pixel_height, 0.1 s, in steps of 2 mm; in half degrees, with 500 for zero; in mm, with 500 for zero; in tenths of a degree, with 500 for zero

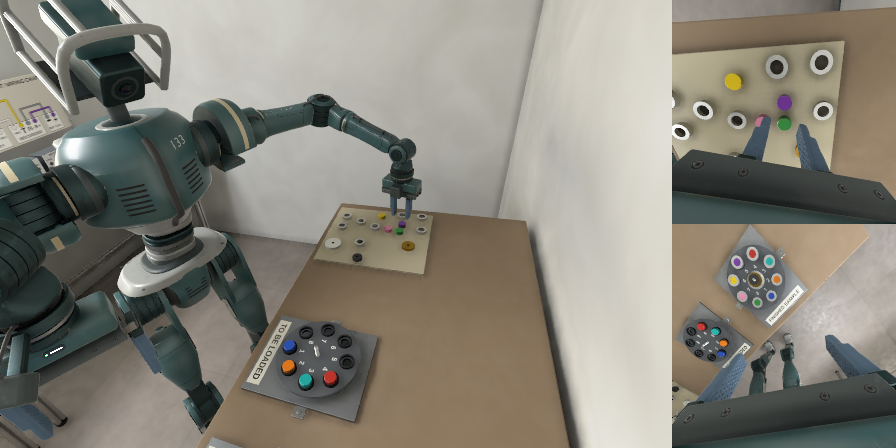R -318 377 229, 0 100 0, -78 0 -62, 110. L 154 607 926, 0 100 0, 82 0 -57, 37. Base. Camera 1542, -5 56 82, 100 9 0

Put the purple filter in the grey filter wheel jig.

R100391582 L401214457500500500500 B500500500
